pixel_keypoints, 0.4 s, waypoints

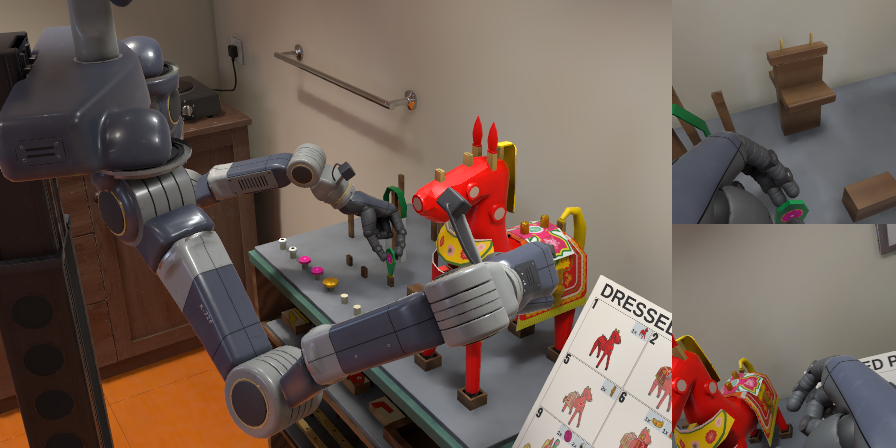R 203 54 1003, -14 9 99, 95 -26 15, 20, tips 17 23 106, 17 72 107, 6 44 74, -10 40 66, -21 39 60. L 106 55 1582, 28 96 -2, -87 25 -44, 16, tips 15 -32 125, 24 -62 125, 7 -62 125, -10 -40 66, -21 -39 59. Base. Camera 832, -4 -90 -44

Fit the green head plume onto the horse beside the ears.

R696555500644569500676555501t500500500i500501500m500500500r500501499l500500500 L535453500548542502557538498t500490500i500509500m500509500r500500500l500501500 B500500500
